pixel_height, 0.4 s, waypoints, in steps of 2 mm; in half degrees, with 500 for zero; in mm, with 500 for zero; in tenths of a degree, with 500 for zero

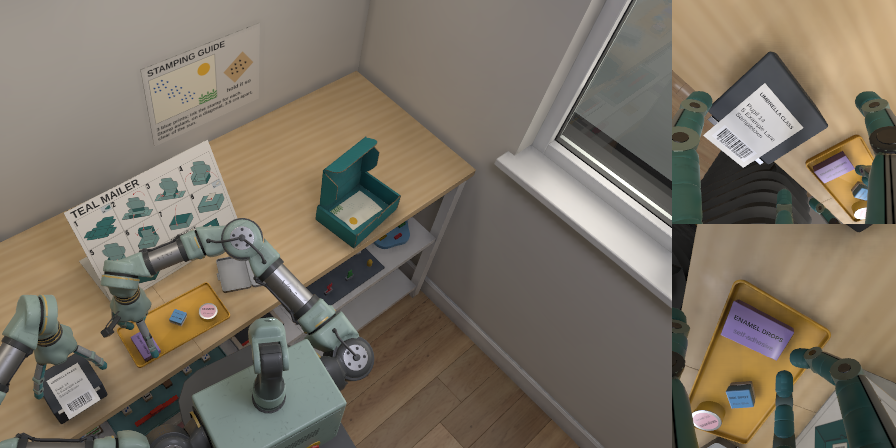R -349 1451 736, 0 100 -1, -60 1 80, 71, tips 0 -100 138, 13 8 147, -13 8 146. L -473 1386 594, 1 100 0, -52 0 86, 142, tips 0 82 147, 71 -41 147, -71 -41 147. Base. Camera 2360, 9 79 60, 99 -11 0

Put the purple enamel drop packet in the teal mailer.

R135327435500498500499t500501501i500500500m500500500 L065363487t500499500i499500500m500501500 B500500500
